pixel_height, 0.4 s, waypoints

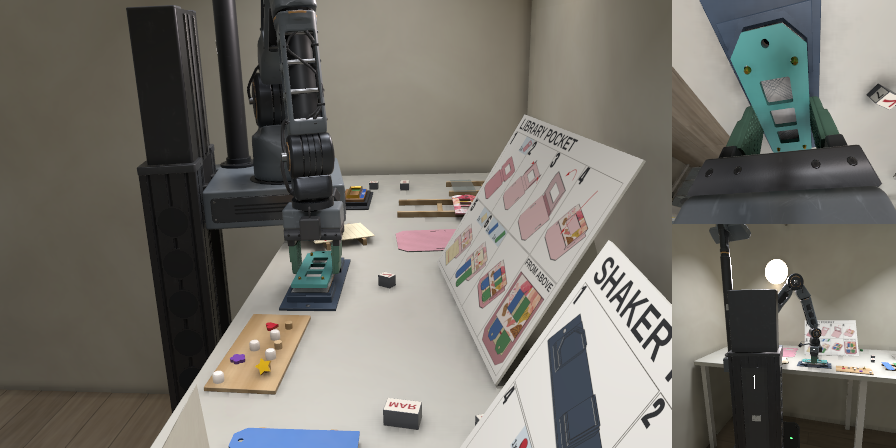R -50 364 996, 0 100 0, 99 0 -12, 57. Base. Camera 401, -1 28 96, 100 5 0

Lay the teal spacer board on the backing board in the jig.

R316266031500500500490 B500500500
